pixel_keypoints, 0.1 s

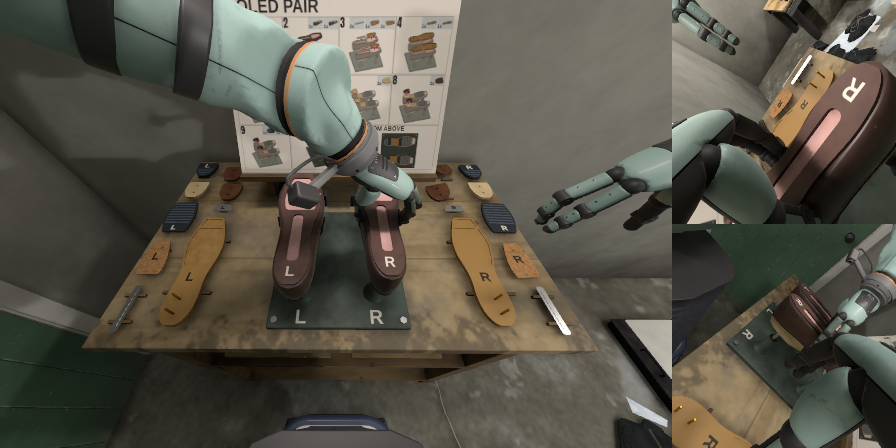R 305 -1 267, 0 64 77, -100 -1 1, 81, tips 12 -11 103, 17 89 104, 3 90 105. L 69 -9 343, 1 53 85, -100 -4 3, 46, tips 12 -9 104, 16 -67 105, 3 -69 105. Base. Head 0 33. Camera 417, 0 -64 -77

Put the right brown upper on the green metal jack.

R873351499t500500500i500500500m500500500 L563399497529490497562492499t503458486i500526493m500513497 B500500500 E499499
